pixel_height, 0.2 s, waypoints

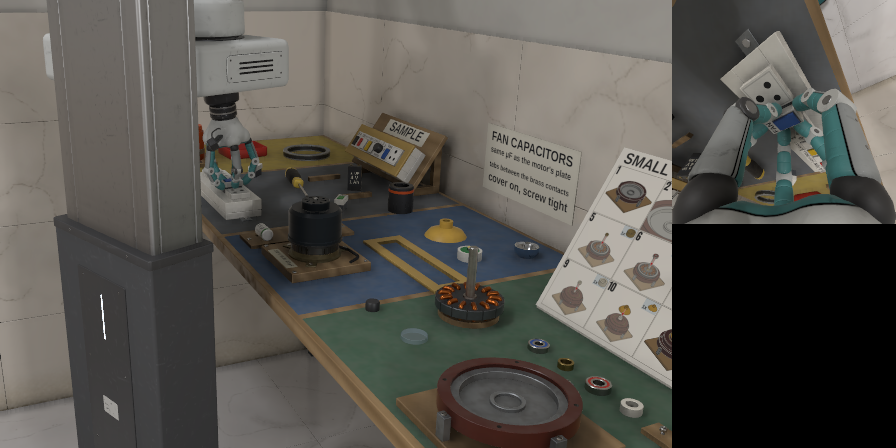R -229 475 1690, 9 99 9, -46 -4 89, 21, tips 0 -18 147, 29 -9 146, 12 16 146, -11 15 147, -28 -9 147. Base. Camera 544, 1 32 95, 100 -2 0

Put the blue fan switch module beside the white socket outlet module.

R231179068500500500486t500501500i498500500m500499500r500499500l501500500 B500500500
